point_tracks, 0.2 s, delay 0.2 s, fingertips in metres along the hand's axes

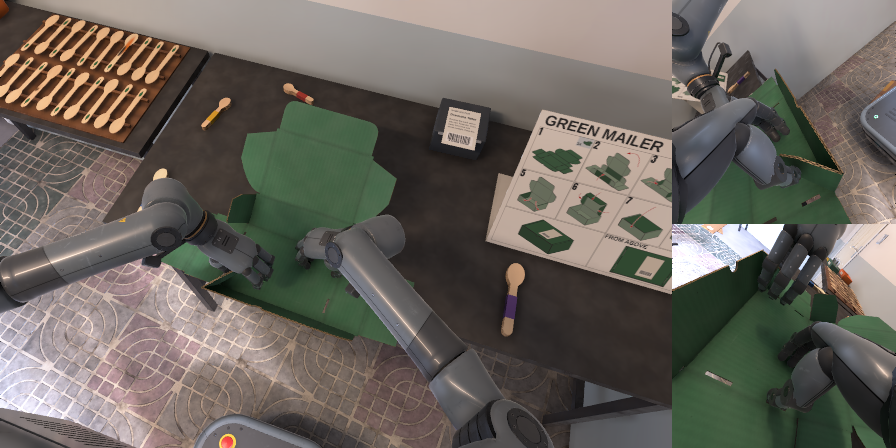R -31 90 927, -1 47 88, -90 -38 20, 44, tips 17 16 123, 26 76 124, 6 77 124, -15 73 121. L -185 101 874, 1 46 89, -94 -29 16, 50, tips 16 -13 123, 27 -79 124, 6 -80 125, -16 -80 121. Base. Camera 1659, 0 -47 -88
0: (318.8, 240.7, 0.821)
1: (334.1, 271.8, 0.921)
2: (306.7, 259.5, 0.934)
3 thumb: (0.017, 0.016, 0.123)
4 index: (0.026, 0.076, 0.124)
5 middle: (0.006, 0.077, 0.124)
6 ring: (-0.015, 0.073, 0.121)
10: (228.3, 249.4, 0.767)
11: (225.8, 268.4, 0.879)
12: (257.9, 279.2, 0.868)
13 thumb: (0.016, -0.013, 0.123)
14 index: (0.027, -0.079, 0.124)
15 middle: (0.006, -0.080, 0.125)
16 ring: (-0.016, -0.080, 0.121)
base: (0.000, 0.000, 0.000)

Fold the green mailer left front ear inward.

0: (319.8, 243.0, 0.829)
1: (335.3, 273.8, 0.928)
2: (307.6, 261.5, 0.941)
3 thumb: (0.016, 0.016, 0.123)
4 index: (0.026, 0.078, 0.124)
5 middle: (0.006, 0.077, 0.125)
6 ring: (-0.015, 0.072, 0.121)
10: (224.6, 245.3, 0.771)
11: (223.0, 264.9, 0.883)
12: (254.0, 275.4, 0.872)
13 thumb: (0.017, -0.015, 0.124)
14 index: (0.026, -0.080, 0.124)
15 middle: (0.006, -0.079, 0.125)
